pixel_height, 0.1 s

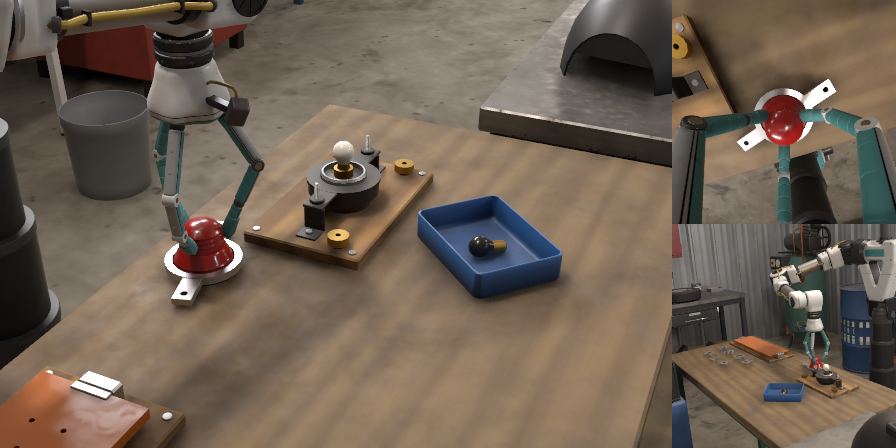R -155 531 887, 0 100 0, -97 0 -25, 42, tips 0 -28 199, 24 14 199, -24 14 199. Camera 577, 0 51 86, 100 1 0

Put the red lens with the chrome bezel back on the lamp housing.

R200212069500501500485t500515496i481489494m519489494
